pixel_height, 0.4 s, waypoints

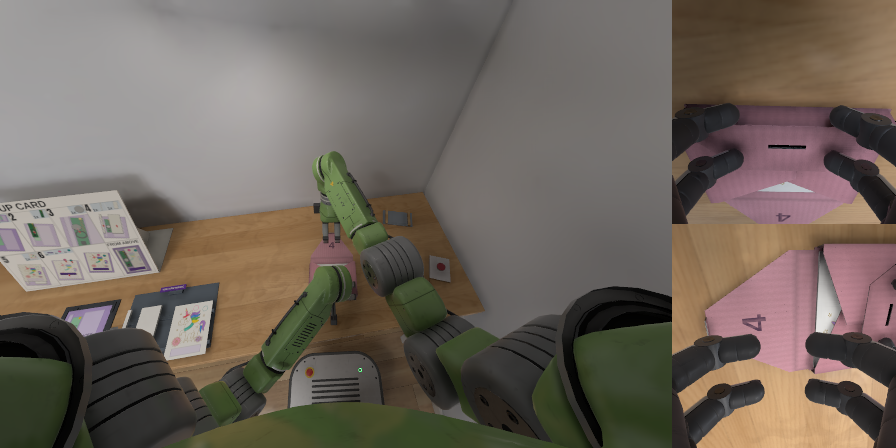R -15 653 410, 1 97 -23, 3 -23 -97, 28, tips 18 -22 131, 18 22 131, -18 22 131, -18 -22 131. L -9 728 237, 0 97 24, -100 0 -2, 61, tips 19 38 139, 18 -38 139, -18 -38 138, -18 39 138. Base. Head -2 55. Camera 750, 0 82 57, 100 0 0

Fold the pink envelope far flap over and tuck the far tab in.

R330230069500500500499t500501500i500501500m500499500r500500500 L332292018499500500500t500500500i500501500m500500501r500502502 B500500500 E500499
